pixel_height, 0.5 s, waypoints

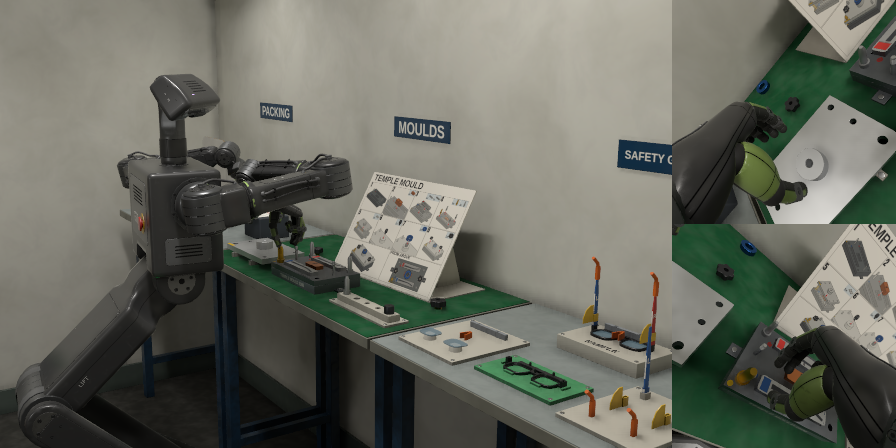R -138 498 2167, 1 100 0, 86 -1 51, 30, tips 15 24 124, 24 69 126, 7 69 125, -10 40 66, -22 39 60. L -217 482 2392, -1 100 0, -97 -1 -23, 70, tips 15 -6 124, 21 -90 125, 4 -91 125, -12 -92 122, -28 -94 107. Base. Camera 600, 0 20 98, 100 1 0

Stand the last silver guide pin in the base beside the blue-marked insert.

R313248105500500500499t500500500i500500500m500501499r500500499l500500500 L264228090500499500493t499498500i500503500m500505500r500505500l501506502 B500500500
